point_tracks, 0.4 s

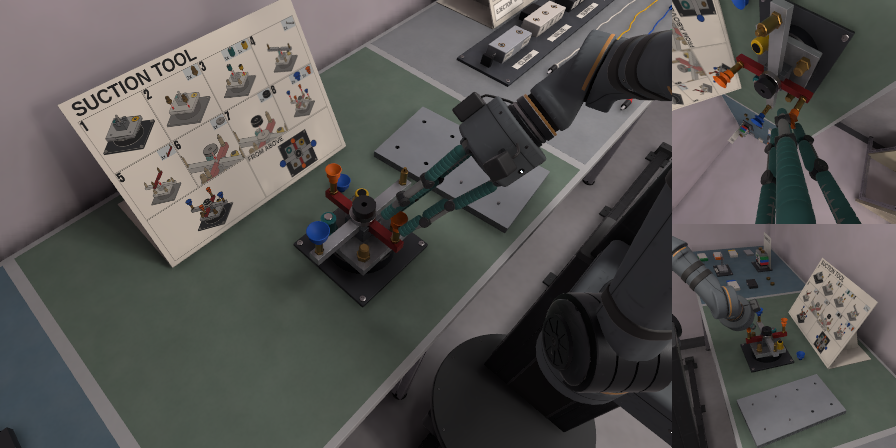R 91 -12 642, -71 54 45, 66 27 70, 27. Camera 675, 0 -58 -82
0: (468.9, 164.1, 0.587)
1: (389.1, 209.7, 0.625)
2: (407.4, 219.0, 0.658)

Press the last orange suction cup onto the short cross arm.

0: (466.9, 168.9, 0.594)
1: (393.1, 216.0, 0.641)
2: (400.7, 219.9, 0.655)
